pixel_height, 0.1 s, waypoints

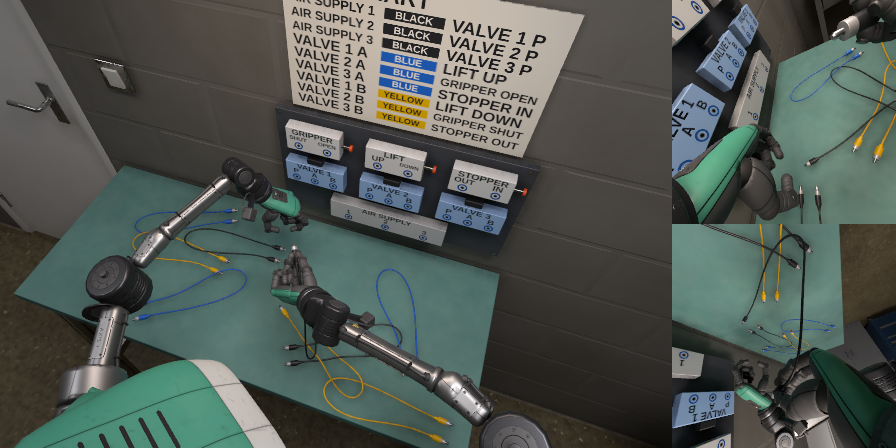R -88 837 531, -13 -2 99, -58 81 -7, 0, tips 16 41 124, 25 61 126, 5 50 124, -10 43 56, -22 42 51. L -134 957 684, -12 99 -7, -98 -12 -15, 13, tips 18 -27 106, 17 -66 107, 6 -44 74, -10 -40 66, -21 -39 60. Base. Camera 1104, -1 80 59, 100 1 0

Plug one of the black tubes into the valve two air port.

R296257266499500500500t501510496i498493498m500498499r500500500l501499501 L295237094504500494501t500501500i500500500m500500500r500500500l501500499 B500500500
